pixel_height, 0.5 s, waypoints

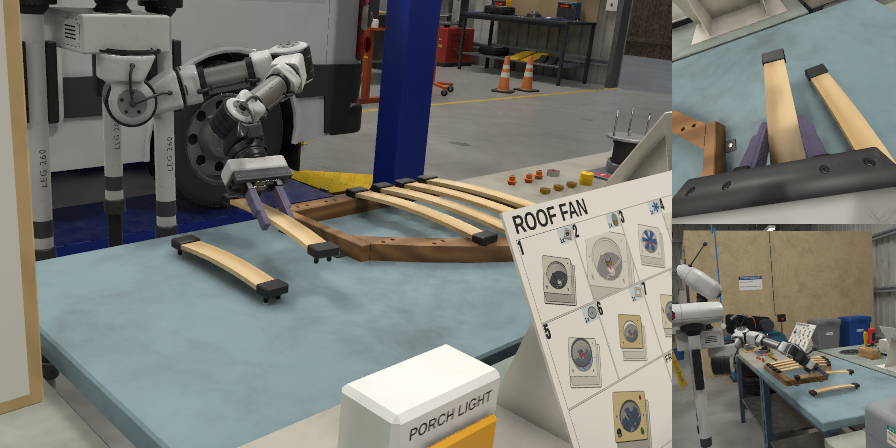R -76 402 1235, 44 62 -65, -83 0 -56, 38. Base. Camera 479, 2 31 95, 100 -6 0

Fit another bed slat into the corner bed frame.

R354198087500488500490
